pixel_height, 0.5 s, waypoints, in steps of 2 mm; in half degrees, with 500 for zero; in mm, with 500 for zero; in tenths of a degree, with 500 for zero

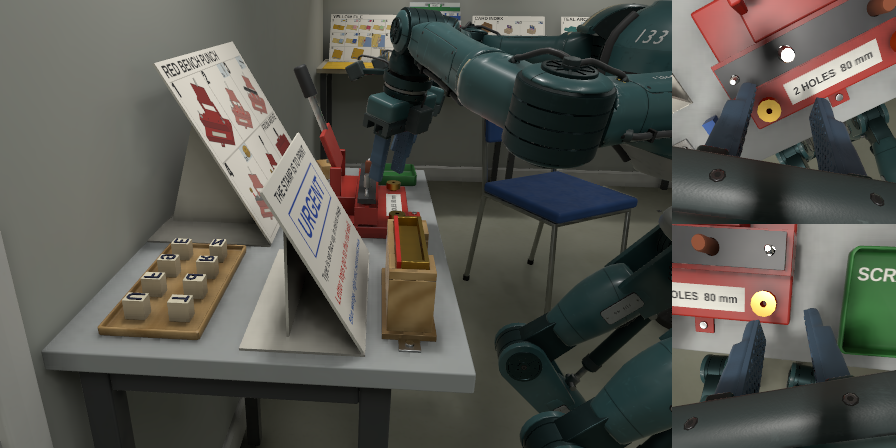R 123 252 988, -27 96 -9, -21 3 98, 32. L 83 244 825, -14 97 17, 68 -3 73, 44. Base. Camera 1126, 0 38 93, 100 -1 0

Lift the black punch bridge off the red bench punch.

R406131450495474526500 L370156444528589515500 B500500500
